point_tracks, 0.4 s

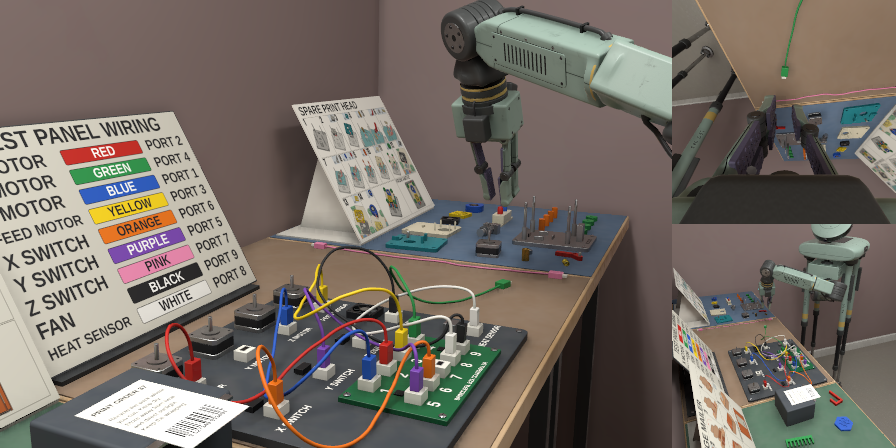R 243 -54 1107, 24 84 49, -80 -11 59, 20. Base. Camera 1199, 0 -98 -22
0: (486.7, 114.0, 1.049)
1: (510.2, 188.3, 1.095)
2: (485.2, 186.0, 1.119)
base: (0.000, 0.000, 0.000)

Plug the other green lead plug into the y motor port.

0: (483.9, 124.6, 1.083)
1: (513.1, 188.0, 1.141)
2: (487.2, 190.7, 1.158)
